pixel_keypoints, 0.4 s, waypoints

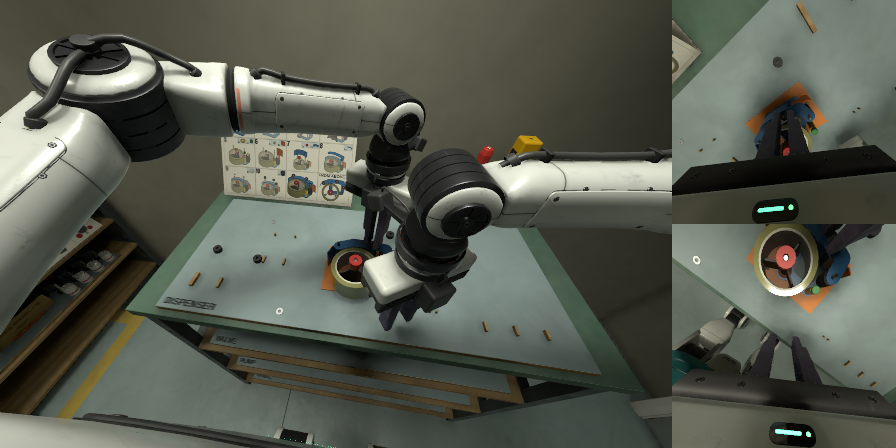R 101 156 377, 1 70 71, 93 -27 25, 29. L 82 35 492, 0 70 71, 79 44 -43, 12. Base. Head 8 45. Camera 465, 0 -70 -71

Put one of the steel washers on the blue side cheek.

R575580500 L544461507540528509531520503 B500500500
